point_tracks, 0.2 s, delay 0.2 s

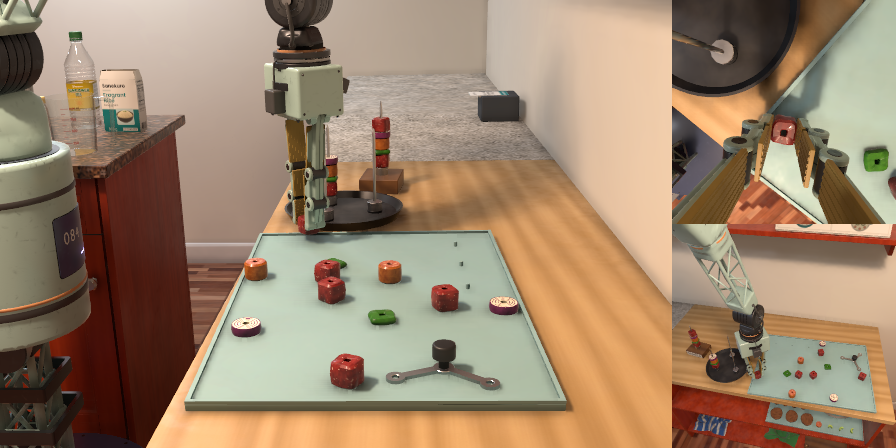R -46 -21 1310, 3 95 30, 51 24 -83, 29. Base. Camera 1308, -3 -95 -30
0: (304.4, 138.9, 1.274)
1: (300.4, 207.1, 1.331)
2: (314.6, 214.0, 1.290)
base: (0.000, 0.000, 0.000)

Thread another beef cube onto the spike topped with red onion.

0: (303.8, 78.6, 1.266)
1: (302.1, 149.7, 1.323)
2: (311.6, 155.1, 1.281)
